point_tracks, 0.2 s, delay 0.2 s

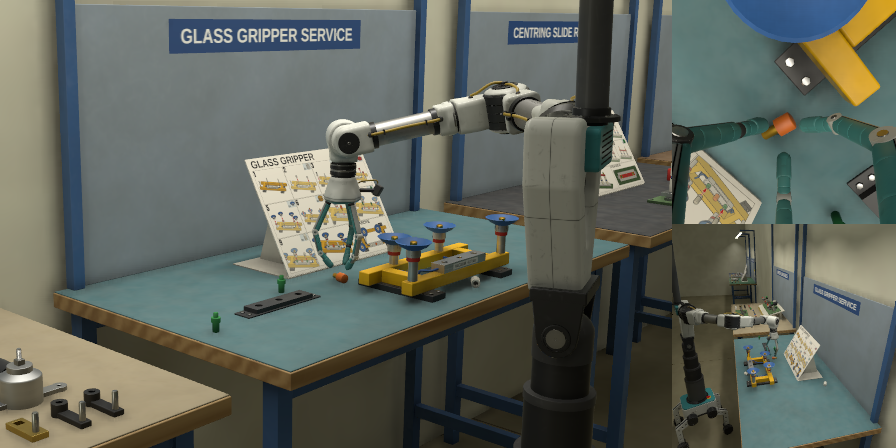R 12 89 2293, -2 98 21, -39 18 -90, 36, tips 0 -24 200, 21 12 199, -21 12 199. Base. Camera 618, 2 -98 -21
0: (341.4, 210.8, 2.269)
1: (344.9, 259.2, 2.318)
2: (335.6, 264.4, 2.268)
3: (0.000, -0.024, 0.200)
4: (0.021, 0.012, 0.199)
5: (-0.021, 0.012, 0.199)
base: (0.000, 0.000, 0.000)

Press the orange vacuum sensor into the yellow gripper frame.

0: (341.8, 224.4, 2.276)
1: (345.5, 272.2, 2.326)
2: (336.0, 277.9, 2.276)
5: (-0.021, 0.012, 0.200)
